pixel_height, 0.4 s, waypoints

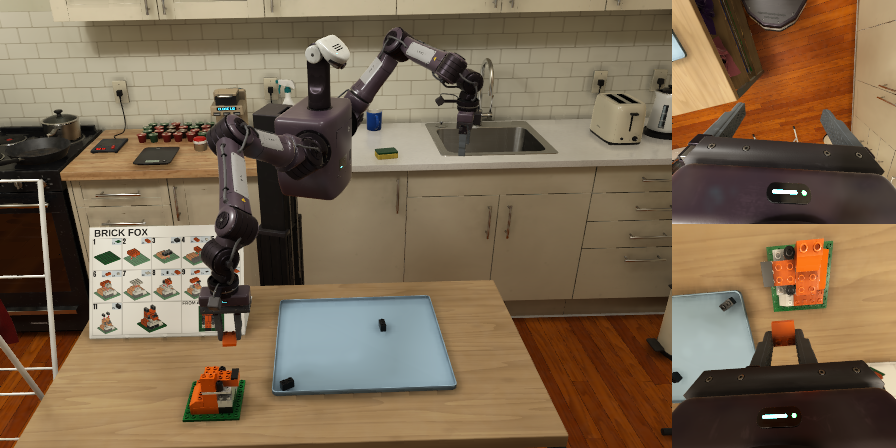R -262 849 1142, 0 100 1, -100 0 -4, 30. L 401 639 1837, 0 100 0, 30 0 95, 110. Base. Camera 993, -1 44 90, 100 2 0

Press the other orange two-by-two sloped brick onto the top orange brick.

R210348141499501500470 L463145354 B500500500
